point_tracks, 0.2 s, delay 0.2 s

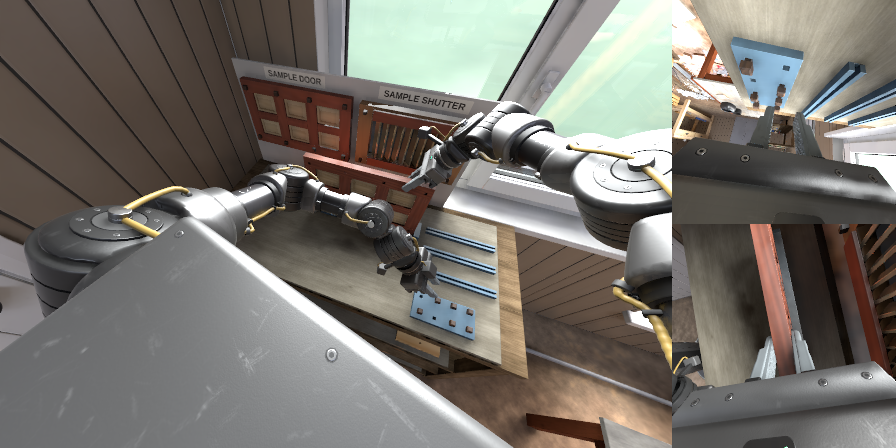R 214 -118 664, -47 36 81, 36 -76 54, 22. L 273 178 627, 65 61 44, 38 -77 51, 28. Base. Head 34 54. Camera 708, 0 -58 -81
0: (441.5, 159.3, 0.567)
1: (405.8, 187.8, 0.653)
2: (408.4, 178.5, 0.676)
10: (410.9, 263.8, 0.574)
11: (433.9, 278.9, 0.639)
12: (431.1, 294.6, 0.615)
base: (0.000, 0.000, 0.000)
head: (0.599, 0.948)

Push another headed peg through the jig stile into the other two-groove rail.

0: (440.0, 161.7, 0.574)
1: (405.5, 187.4, 0.665)
2: (406.7, 183.0, 0.676)
10: (418.6, 271.2, 0.578)
11: (440.9, 286.4, 0.642)
12: (438.9, 302.1, 0.616)
base: (0.000, 0.000, -0.001)
head: (0.598, 0.948)
